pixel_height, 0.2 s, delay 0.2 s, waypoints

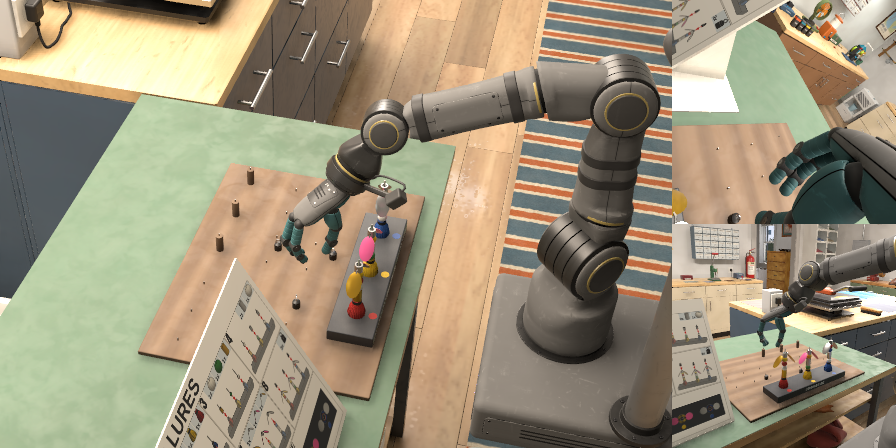R -4 1096 1149, 2 100 -1, -95 1 -31, 23, tips 12 22 104, 20 57 105, 5 57 105. Base. Camera 1232, 2 67 74, 100 -3 0

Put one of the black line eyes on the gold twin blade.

R294279065500464502501t500500501i500500501 B500500500
